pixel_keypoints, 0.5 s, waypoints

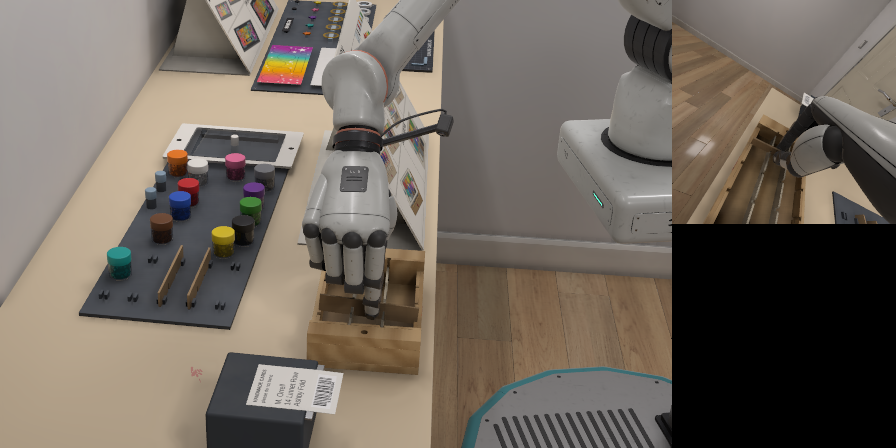R 46 101 1462, 4 92 39, -14 40 -91, 0, tips 22 56 176, 23 75 178, 9 64 89, -15 61 80, -31 59 72. Base. Camera 859, 2 -87 -49

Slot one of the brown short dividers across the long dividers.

R526492501535613501533624501t502514496i503485494m500500500r500500500l501500500 B500500500
